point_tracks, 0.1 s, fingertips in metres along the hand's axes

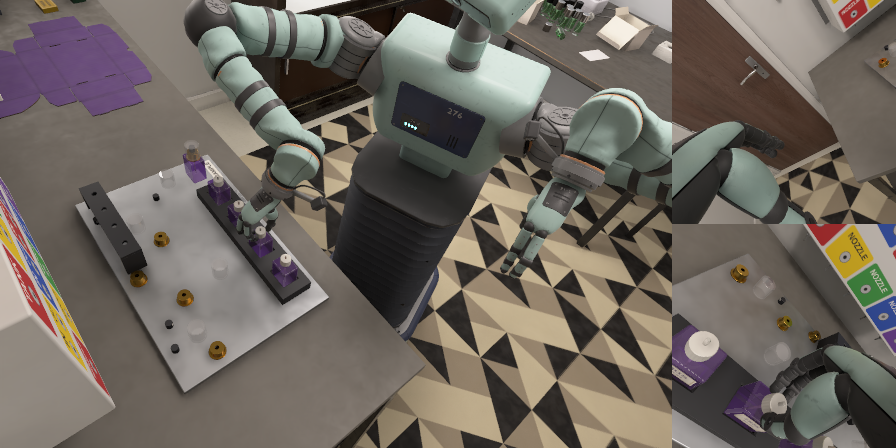R -152 14 859, -6 49 87, -87 40 -29, 19, tips 12 23 104, 21 54 105, 5 55 105. L 271 33 635, -14 62 77, 49 -63 60, 81, tips 13 10 103, 18 -89 104, 3 -90 105. Base. Camera 784, 14 -62 -77
0: (253.4, 197.9, 0.755)
1: (268.4, 226.3, 0.865)
2: (250.8, 234.0, 0.854)
3 thumb: (0.012, 0.023, 0.104)
4 index: (0.021, 0.054, 0.105)
5 middle: (0.005, 0.055, 0.105)
10: (560.7, 190.2, 0.543)
11: (524.0, 223.5, 0.665)
12: (508.1, 268.4, 0.605)
13 thumb: (0.013, 0.010, 0.103)
14 index: (0.018, -0.089, 0.104)
15 middle: (0.003, -0.090, 0.105)
base: (0.000, 0.000, 0.000)

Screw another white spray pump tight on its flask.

0: (258.3, 199.1, 0.754)
1: (267.1, 222.5, 0.869)
2: (252.1, 237.9, 0.849)
3 thumb: (0.012, 0.019, 0.104)
4 index: (0.021, 0.058, 0.105)
5 middle: (0.005, 0.058, 0.105)
10: (560.4, 189.9, 0.543)
11: (523.9, 223.3, 0.665)
12: (507.9, 268.1, 0.605)
